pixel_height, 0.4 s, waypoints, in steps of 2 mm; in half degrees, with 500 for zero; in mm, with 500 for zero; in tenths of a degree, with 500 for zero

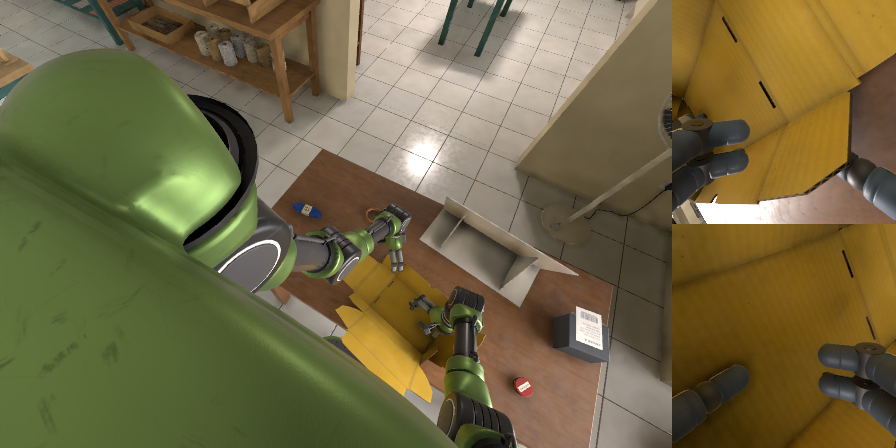R 274 1006 194, -48 82 30, -33 -49 80, 47, tips 0 -33 130, 12 31 131, -12 31 131. L 216 992 363, 11 77 -63, 2 63 78, 47, tips 0 33 129, 12 -31 131, -12 -32 130. Base. Camera 1810, 0 88 48, 100 0 0

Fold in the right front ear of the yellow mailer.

R414314397500500500501t500500500i500500500m500500500 L394266409500500500499t500500500i500500500m500500500 B500500500
